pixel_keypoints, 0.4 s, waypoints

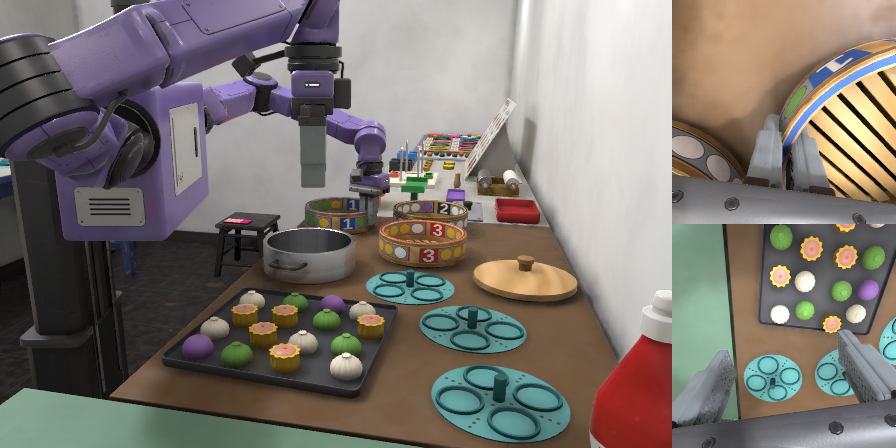R -28 -70 716, 0 96 27, -1 -27 96, 94. L 86 -13 1455, 0 96 27, -82 -15 55, 11. Base. Camera 1303, 0 -96 -27

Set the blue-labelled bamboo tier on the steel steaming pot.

R477274500 L532415497529482495535484499 B500500500
